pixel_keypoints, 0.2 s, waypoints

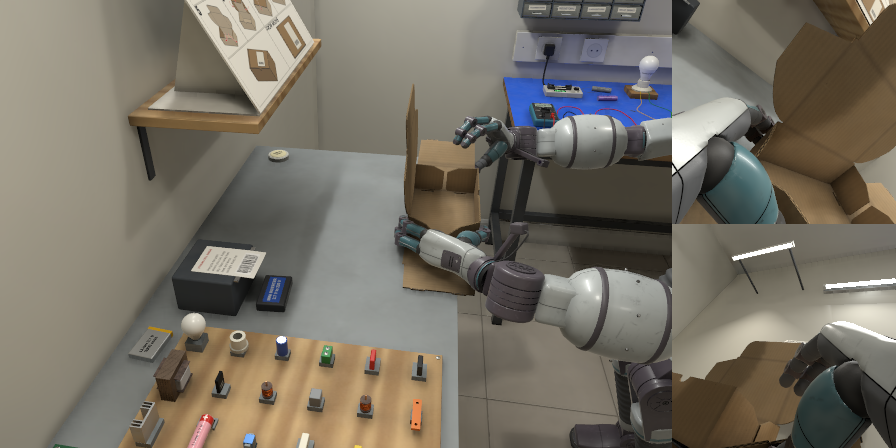R 311 -161 1314, -75 57 -32, -25 -70 -67, 74, tips 22 9 153, 30 103 155, 6 104 154. L 221 9 1131, 17 -32 93, 98 10 -15, 119, tips 25 19 148, 32 -141 144, 8 -141 149. Base. Camera 1467, -1 -84 -55

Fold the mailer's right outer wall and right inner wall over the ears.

R662354496630408483630366492t499506500i500500500m500500501 L606541505640513504572504505t498474505i497513504m498511501 B500500500
